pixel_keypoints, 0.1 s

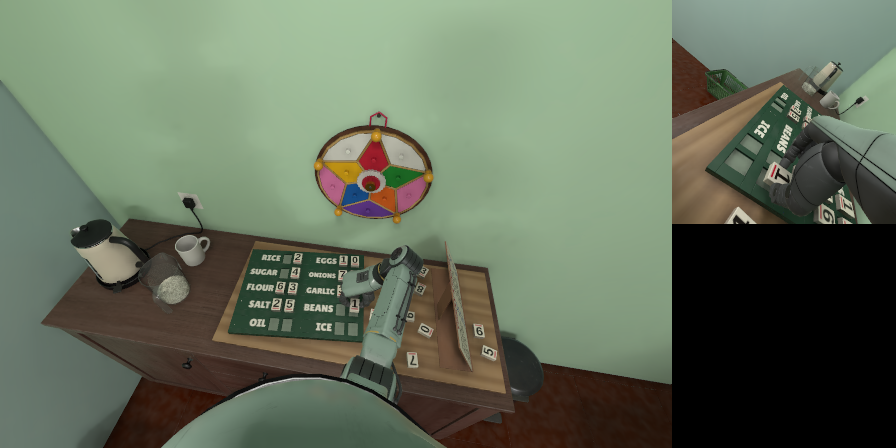R 61 256 970, -1 65 76, -100 -8 6, 13, tips 20 34 148, 21 78 149, 8 54 76, -13 51 67. Base. Head -16 49. Camera 968, 0 -66 -75

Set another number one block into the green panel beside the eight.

R519591504520620504514619503t501510497i501489497m500500500r500500500 B500500500
